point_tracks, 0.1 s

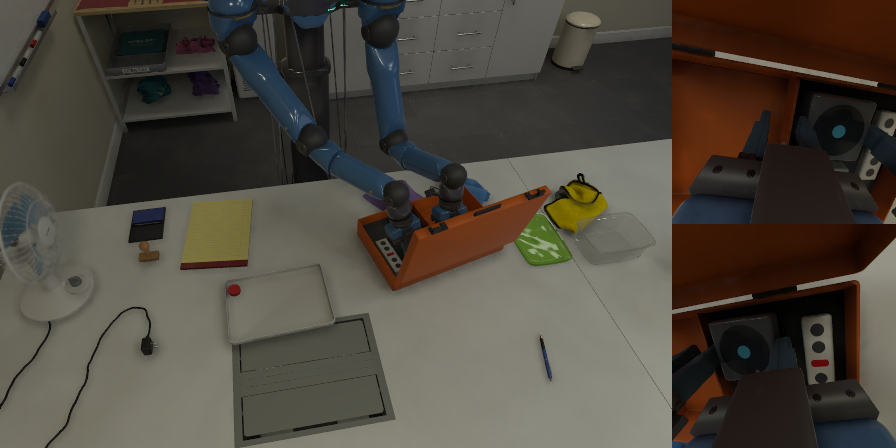R 222 89 1428, 25 77 59, -89 42 -18, 0. L 344 51 1465, 2 85 52, -92 22 -32, 38. Base. Camera 1182, 0 -67 -74
0: (401.0, 221.8, 1.358)
1: (410.3, 250.7, 1.430)
2: (404.6, 253.5, 1.426)
10: (448.7, 206.0, 1.402)
11: (436.6, 241.4, 1.456)
12: (452.2, 237.2, 1.475)
base: (0.000, 0.000, 0.000)

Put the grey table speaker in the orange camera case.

0: (402.1, 221.3, 1.360)
1: (412.2, 249.7, 1.433)
2: (406.3, 252.8, 1.429)
10: (447.4, 206.9, 1.404)
11: (434.5, 242.3, 1.456)
12: (450.7, 238.3, 1.476)
